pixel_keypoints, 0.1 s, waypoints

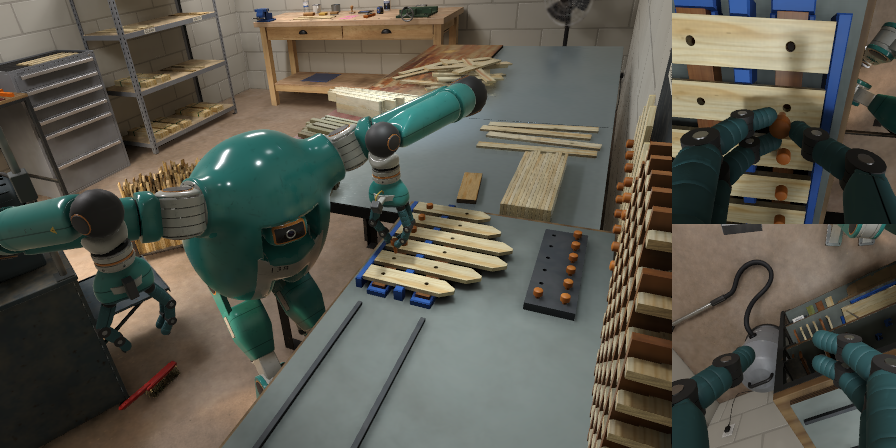R -327 186 831, 9 86 50, 76 -38 52, 48, tips 0 -33 145, 12 32 147, -12 32 146. L 130 32 1104, 15 87 47, -87 -11 48, 6, tips 0 12 145, 12 -14 147, -12 -9 146. Base. Camera 691, -9 -86 -50

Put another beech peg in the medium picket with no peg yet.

R287578499288677499329645501t500500500i500499500m500500500 L550448501551519500558521503t500488495i500512495m500506497 B500500500
